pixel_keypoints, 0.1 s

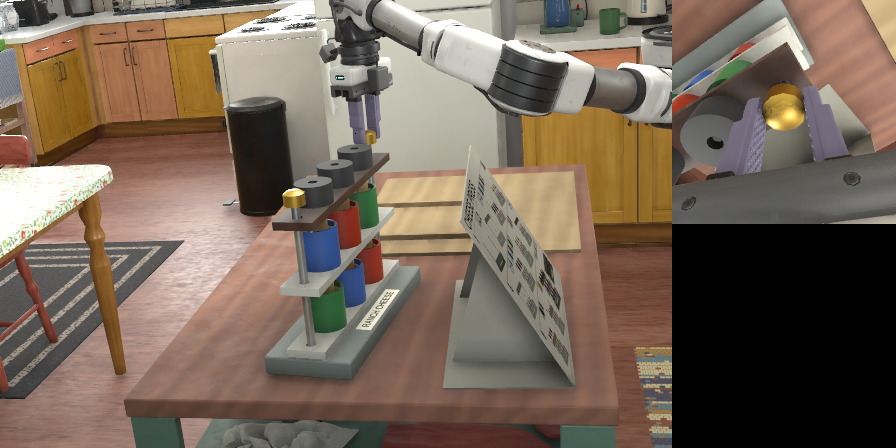R 52 -152 1600, 10 94 31, 62 -31 72, 30. Base. Camera 1501, -10 -94 -31

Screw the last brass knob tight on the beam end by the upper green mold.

R523259500518372497541357503 B500500500
